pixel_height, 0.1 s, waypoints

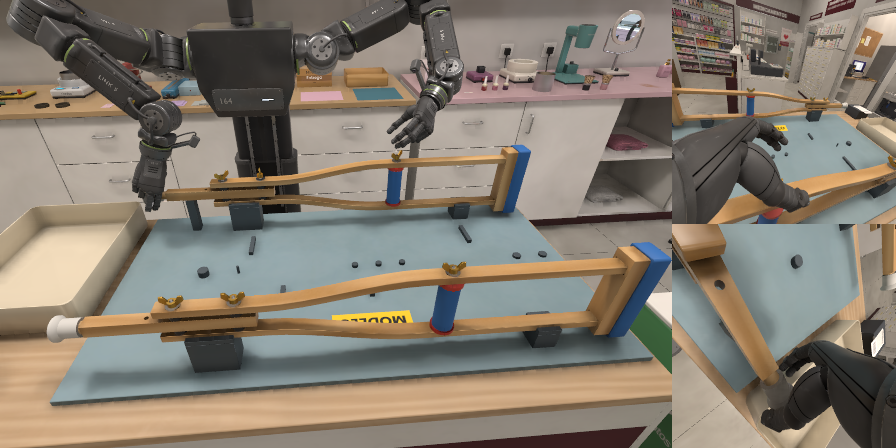R -447 435 788, -49 74 45, 5 55 -84, 52, tips 12 7 104, 20 71 105, 6 72 105, -9 34 55, -19 34 49. L 131 309 828, -76 64 -5, -8 -2 100, 61, tips 13 -2 104, 20 -76 106, 5 -76 105, -9 -34 55, -18 -32 50. Base. Camera 551, -1 55 83, 100 1 0

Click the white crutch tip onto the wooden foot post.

R145192126500520465501t500500500i500500500m500500500r500500500l500500500 L393135243500500500501t500500500i501501500m501501500r500500500l501500499 B500500500
